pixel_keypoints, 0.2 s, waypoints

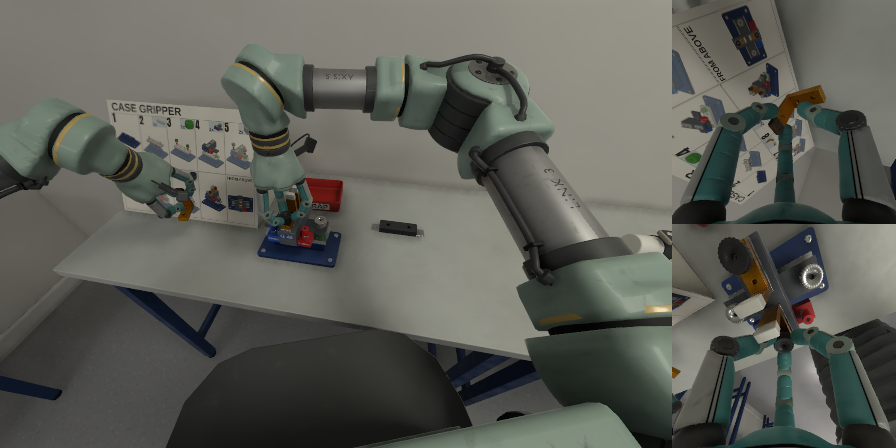R -102 -20 497, 0 69 72, 40 66 -63, 19, tips 0 -18 146, 15 8 146, -15 9 146. L -357 -65 554, -3 21 98, 5 98 -20, 24, tips 0 26 147, 16 -7 148, -16 -7 148. Base. Camera 505, 0 -69 -72

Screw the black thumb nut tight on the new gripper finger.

R439408497446476494452491504t500499500i501500500m499501500 L304424500343465503344446497t500500500i492501497m508501497 B500500500
